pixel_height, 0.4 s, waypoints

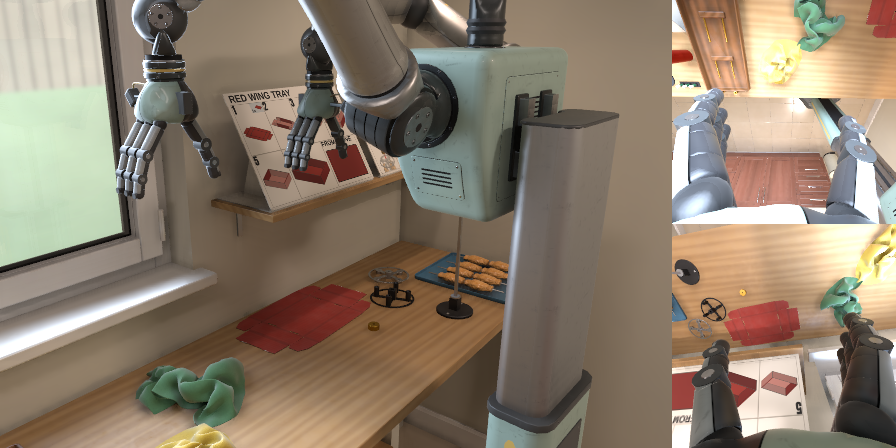R -34 259 1270, 0 100 0, -67 0 -74, 126, tips 0 -75 145, 23 74 147, 0 74 147, -23 74 147. L -250 215 895, 0 100 0, 67 0 74, 126, tips 0 76 145, 23 -74 147, 0 -74 147, -23 -74 147. Base. Camera 757, 0 31 95, 100 0 0

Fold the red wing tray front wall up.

R301187438483491516500 L172177542500500500500 B500500500
